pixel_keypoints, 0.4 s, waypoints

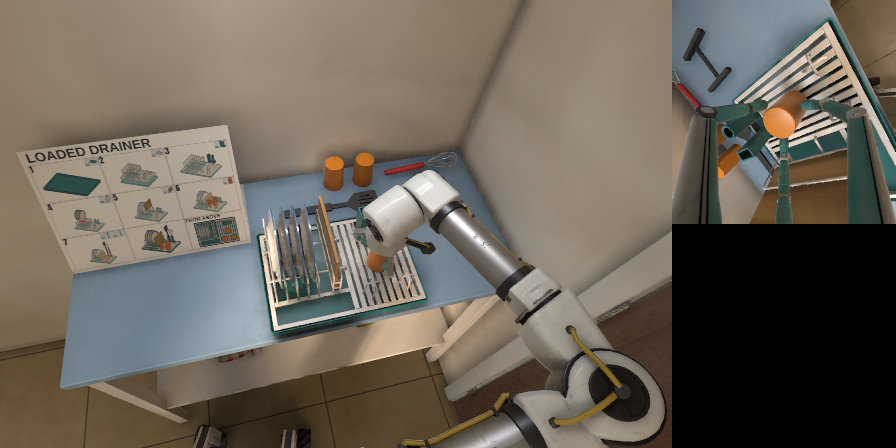R 110 60 930, 7 24 97, -78 62 -10, 59, tips 0 -35 199, 30 19 200, -32 18 200. Base. Camera 899, 5 -54 -84

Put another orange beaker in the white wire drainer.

R549517490561516492532551491t500495500i505502500m497502500 B500500500
